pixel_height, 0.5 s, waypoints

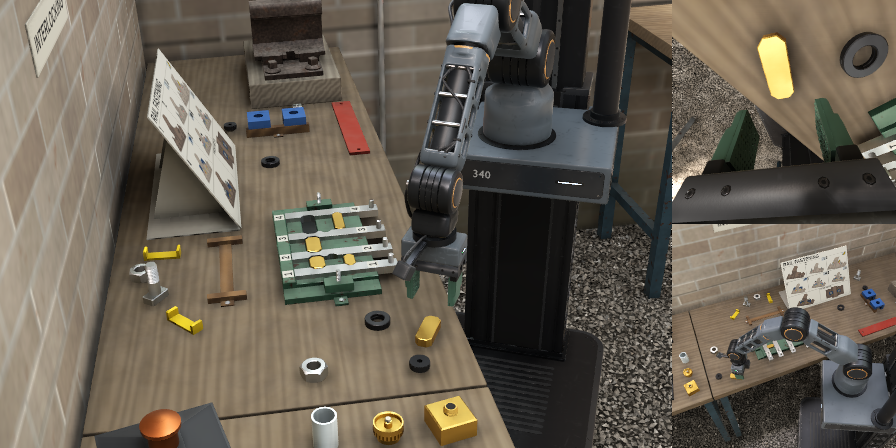R 125 804 1194, 0 100 0, -92 -1 38, 58. Base. Camera 874, -2 49 87, 100 4 0

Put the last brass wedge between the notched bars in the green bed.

R427318032500499500484 B500500500
